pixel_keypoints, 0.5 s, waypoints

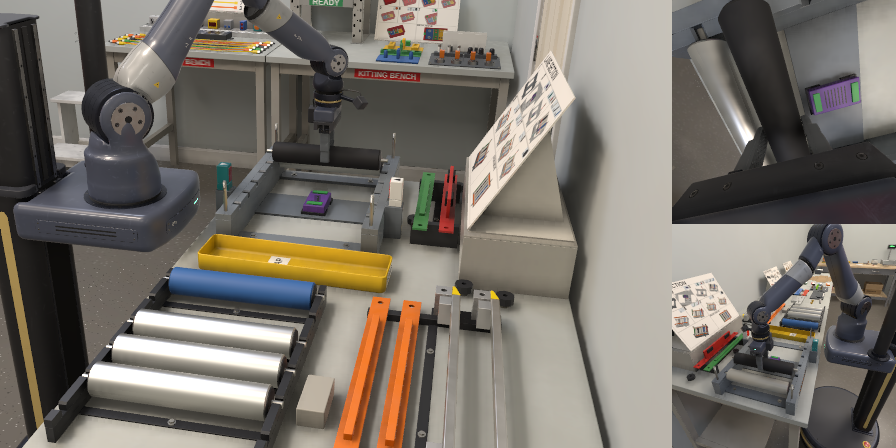R -22 -170 1719, -3 91 41, -17 40 -90, 49. Base. Camera 666, 3 -91 -42

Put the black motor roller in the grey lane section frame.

R490335505492401503486412508 B500500500
